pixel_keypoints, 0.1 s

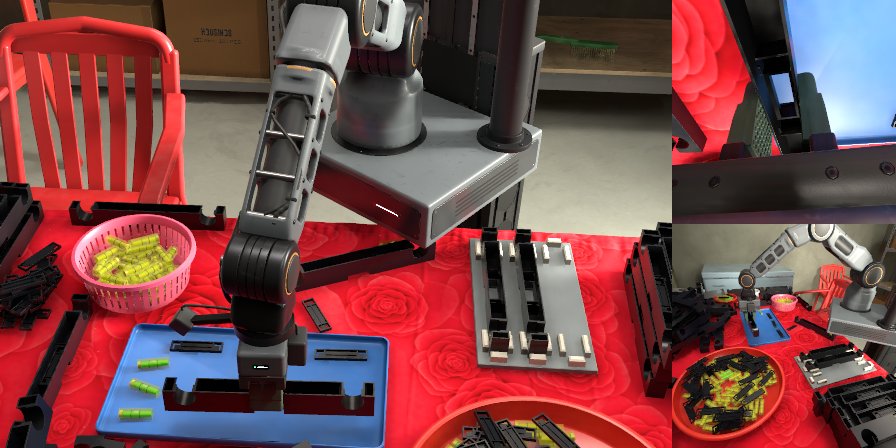R -82 202 1085, -1 82 57, 3 -57 82, 23. Base. Camera 866, 0 -81 -58

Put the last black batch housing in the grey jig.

R455593499459717508458699491 B500500500
